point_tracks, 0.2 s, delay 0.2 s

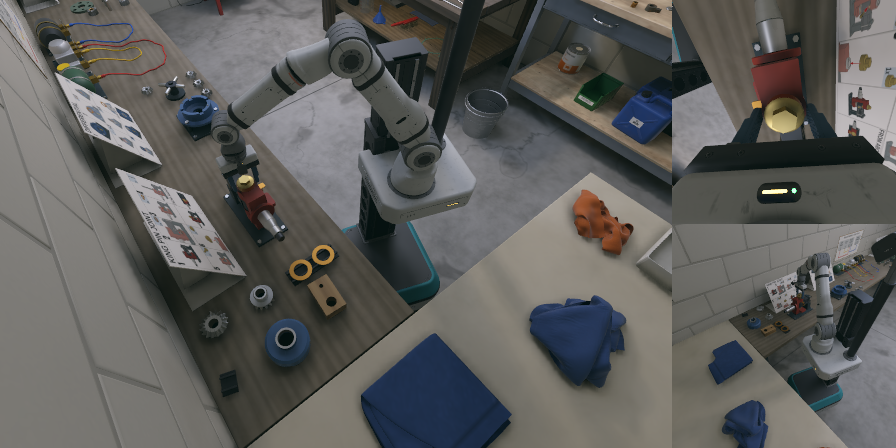R -286 -131 1117, 2 55 84, -86 43 -26, 63. Base. Camera 1059, -2 -55 -84
0: (234.7, 154.6, 1.016)
1: (256.6, 176.3, 1.128)
2: (232.1, 186.9, 1.106)
base: (0.000, 0.000, 0.000)

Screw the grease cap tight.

0: (234.3, 154.5, 1.016)
1: (247.2, 173.1, 1.136)
2: (241.3, 190.2, 1.098)
